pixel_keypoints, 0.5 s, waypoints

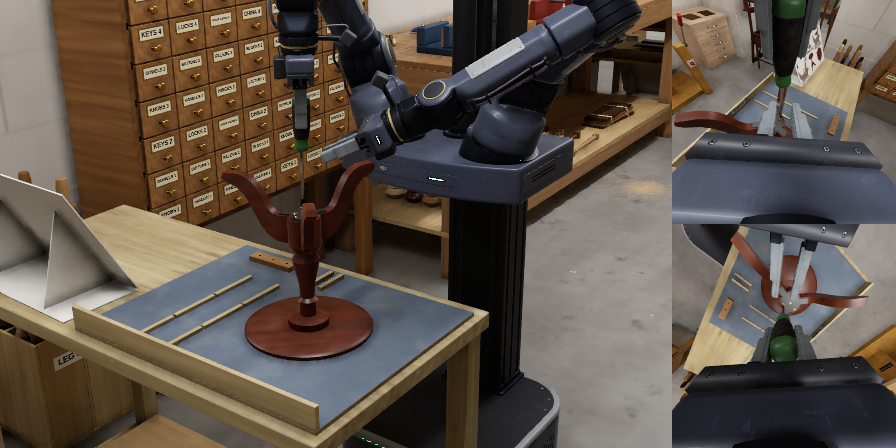R -63 -188 1619, 1 92 39, 7 39 -92, 29. L -11 -128 1641, -88 36 31, 17 -37 91, 20. Base. Camera 848, -3 -93 -37

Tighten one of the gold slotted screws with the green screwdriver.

R462244499464342490465346506 L552355500 B500500500
